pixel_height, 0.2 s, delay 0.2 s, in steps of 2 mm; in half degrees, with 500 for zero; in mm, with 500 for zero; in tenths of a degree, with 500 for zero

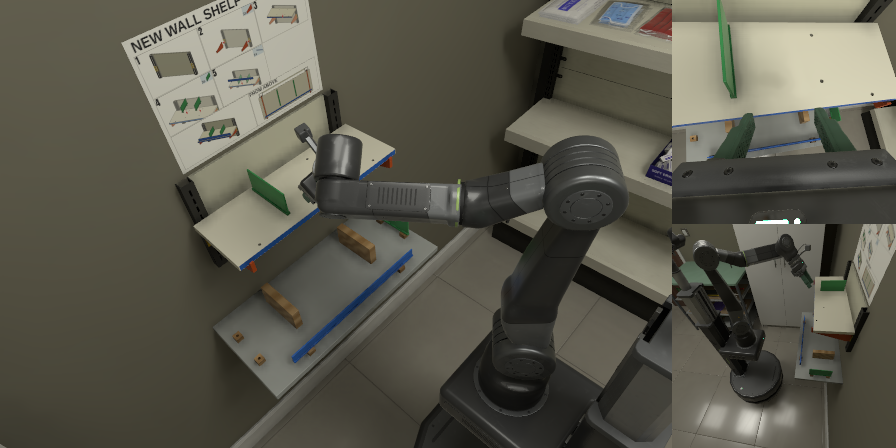R -114 658 752, -26 76 59, 76 -22 61, 68. Base. Camera 1858, -9 72 69, 99 13 0

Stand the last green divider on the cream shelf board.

R361190576505503489517 B500500500
